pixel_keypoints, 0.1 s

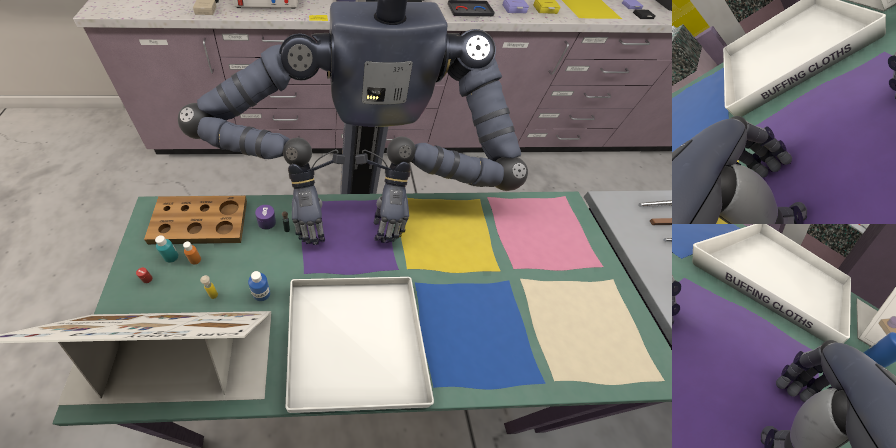R -45 17 987, 16 61 78, 6 78 -62, 41, tips 15 19 124, 21 75 125, 4 75 125, -13 75 122, -28 78 110. L 117 14 997, -21 62 76, -6 -78 62, 42, tips 15 -19 124, 21 -75 125, 4 -75 125, -13 -76 121, -28 -78 109. Base. Camera 826, 3 -59 -80

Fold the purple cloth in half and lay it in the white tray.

R474464498483491504483525492t500487500i500513500m500513500r500513500l501511499 L555462498539488505543523492t500514500i500487500m500487500r500487500l500487499 B500500500
